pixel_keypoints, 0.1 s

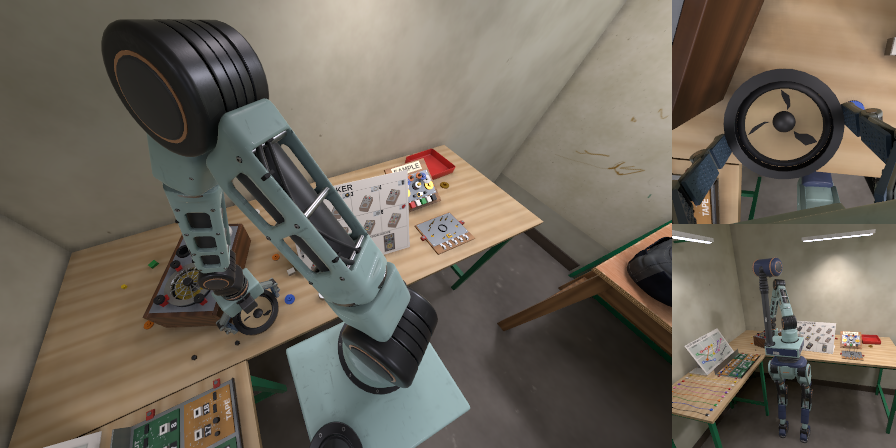R -241 262 674, -1 61 79, 70 -56 44, 133. Base. Head -24 52. Camera 1548, 0 -61 -79

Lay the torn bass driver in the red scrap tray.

R406605486397654491438602486 B500500500 E500500
